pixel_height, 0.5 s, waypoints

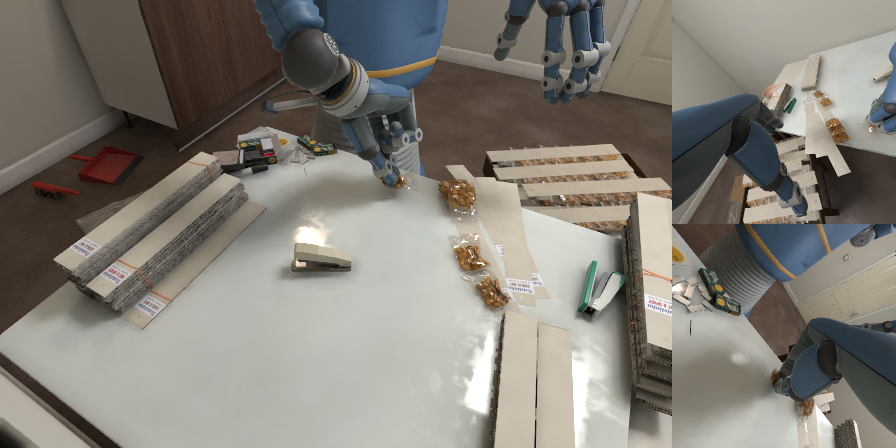R 107 518 686, 38 91 -19, 45 0 89, 0, tips 25 56 199, 31 83 200, 11 69 110, -19 66 97. L 360 353 776, 0 100 0, -26 0 97, 154, tips 27 17 196, 37 -167 198, 7 -168 200, -22 -169 194. Camera 567, -1 70 71, 100 1 0

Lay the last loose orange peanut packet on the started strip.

R393153086500500500500t502515496i502490497m500502493r500503494 L527068214
